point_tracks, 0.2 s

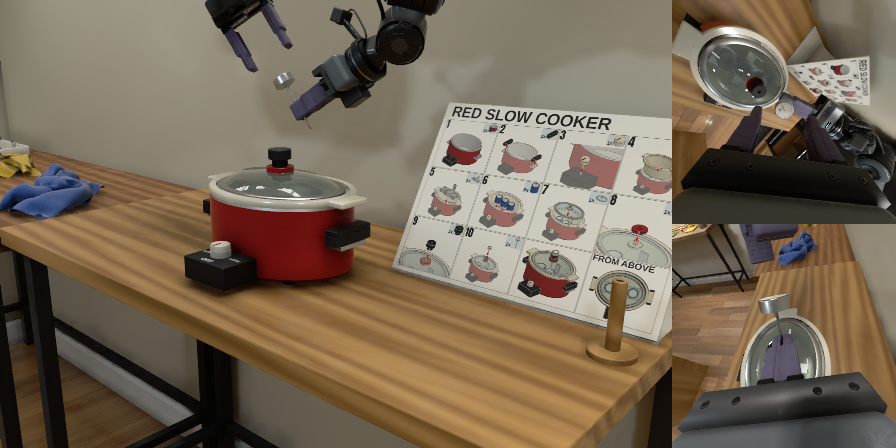R -56 -186 1089, -73 43 53, 51 -19 84, 2. L -113 -282 1106, 49 87 -7, 83 -49 -24, 60. Base. Camera 369, 0 -96 -26
0: (355.7, 67.2, 1.025)
1: (296.8, 108.6, 1.080)
2: (304.2, 108.0, 1.099)
10: (231.0, -10.1, 1.115)
11: (286.0, 37.8, 1.096)
12: (246.8, 64.8, 1.116)
base: (0.000, 0.000, 0.000)

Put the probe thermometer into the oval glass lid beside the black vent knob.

0: (353.6, 65.3, 1.033)
1: (295.0, 105.2, 1.089)
2: (301.7, 104.4, 1.106)
10: (231.1, -10.1, 1.115)
11: (286.1, 37.8, 1.097)
12: (246.8, 64.8, 1.116)
